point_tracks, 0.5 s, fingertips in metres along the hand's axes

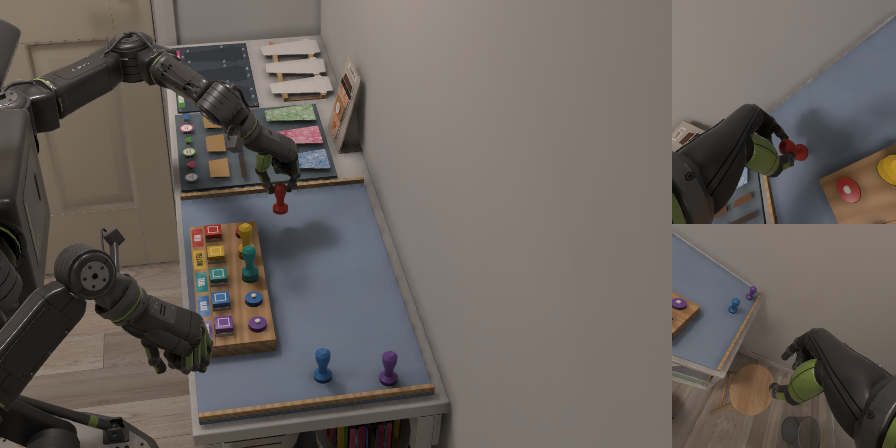R -223 202 1376, -1 78 62, 100 -2 4, 27, tips 15 18 124, 15 76 126, 6 43 74, -10 40 66, -22 39 59. L -111 -73 1907, 0 78 62, -99 11 -13, 10, tips 15 -29 124, 15 -64 125, 7 -45 63, -10 -41 57, -22 -41 51. Base. Camera 2046, 1 -78 -62
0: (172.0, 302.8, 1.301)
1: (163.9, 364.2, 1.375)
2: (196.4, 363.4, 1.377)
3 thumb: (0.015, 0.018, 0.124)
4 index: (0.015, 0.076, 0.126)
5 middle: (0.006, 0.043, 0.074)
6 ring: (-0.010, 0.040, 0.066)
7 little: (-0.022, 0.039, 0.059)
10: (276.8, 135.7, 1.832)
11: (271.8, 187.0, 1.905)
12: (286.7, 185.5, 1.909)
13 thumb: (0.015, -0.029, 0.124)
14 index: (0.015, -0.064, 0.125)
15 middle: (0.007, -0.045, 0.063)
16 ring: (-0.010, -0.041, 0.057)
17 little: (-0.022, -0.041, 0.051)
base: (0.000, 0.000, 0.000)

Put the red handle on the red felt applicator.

0: (171.7, 302.8, 1.301)
1: (163.8, 364.2, 1.375)
2: (196.2, 363.4, 1.376)
3 thumb: (0.015, 0.018, 0.125)
4 index: (0.016, 0.076, 0.126)
7 little: (-0.022, 0.040, 0.059)
10: (240.5, 146.1, 1.786)
11: (238.8, 198.0, 1.859)
12: (249.1, 197.0, 1.862)
13 thumb: (0.016, -0.042, 0.120)
14 index: (0.017, -0.052, 0.122)
16 ring: (-0.010, -0.042, 0.056)
17 little: (-0.021, -0.041, 0.052)
